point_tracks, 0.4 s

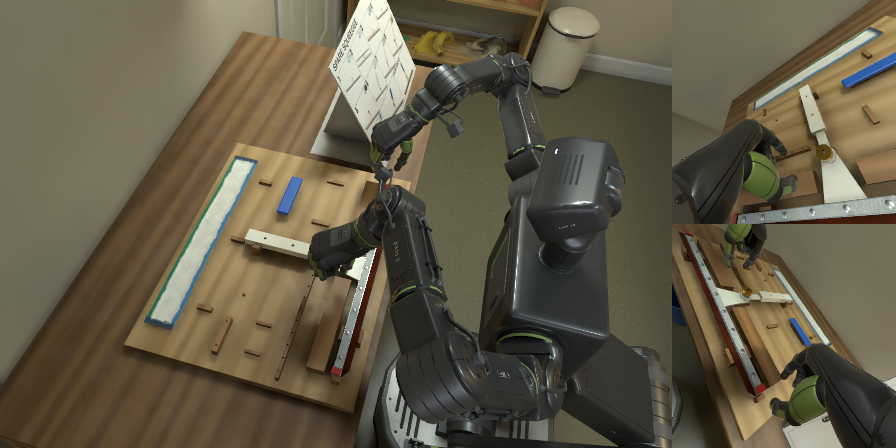R 116 -124 1184, -4 62 79, -95 22 -22, 18, tips 15 24 124, 16 70 125, 6 43 74, -10 40 66, -21 39 60. L -9 83 1007, -3 62 79, 100 3 2, 18, tips 15 -23 125, 15 -70 125, 6 -44 74, -10 -40 66, -21 -39 59. Base. Camera 945, 4 -61 -79
0: (393.6, 126.6, 1.090)
1: (394.6, 165.8, 1.189)
2: (379.0, 169.0, 1.180)
3: (0.015, 0.024, 0.124)
4: (0.016, 0.070, 0.125)
5: (0.006, 0.043, 0.074)
6: (-0.010, 0.040, 0.066)
7: (-0.021, 0.039, 0.060)
10: (332.0, 228.2, 0.912)
11: (340.4, 266.9, 1.007)
12: (320.2, 266.3, 1.006)
13: (0.015, -0.023, 0.125)
14: (0.015, -0.070, 0.125)
15: (0.006, -0.044, 0.074)
16: (-0.010, -0.040, 0.066)
17: (-0.021, -0.039, 0.059)
base: (0.000, 0.000, 0.000)

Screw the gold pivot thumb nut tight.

0: (393.0, 126.8, 1.090)
1: (394.3, 165.8, 1.189)
2: (378.7, 169.1, 1.181)
4: (0.015, 0.070, 0.125)
5: (0.007, 0.043, 0.074)
7: (-0.022, 0.039, 0.059)
10: (334.0, 206.7, 0.952)
11: (341.5, 243.4, 1.051)
12: (322.4, 247.0, 1.044)
